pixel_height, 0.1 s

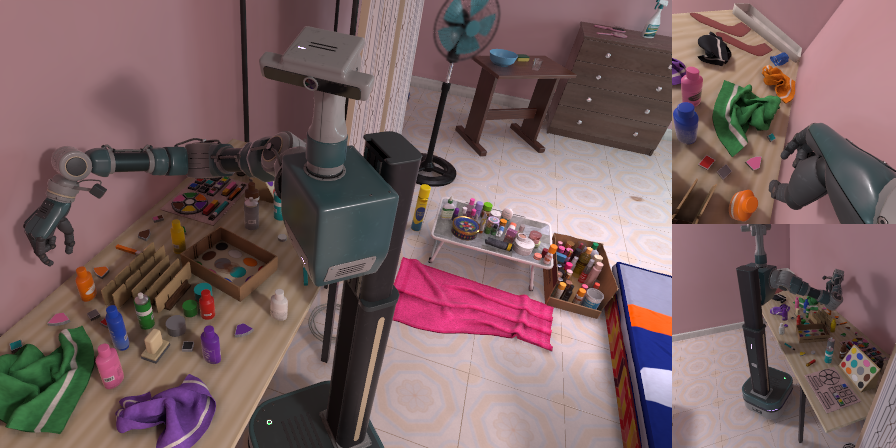R -585 808 848, 1 100 0, -48 0 -88, 20, tips 15 22 124, 15 71 125, 7 44 74, -10 40 66, -21 40 59. Base. Camera 988, 5 61 79, 100 -9 0

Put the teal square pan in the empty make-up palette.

R054274150500515501501t500500500i500500500m500500499r500500500l499500499 B500500500
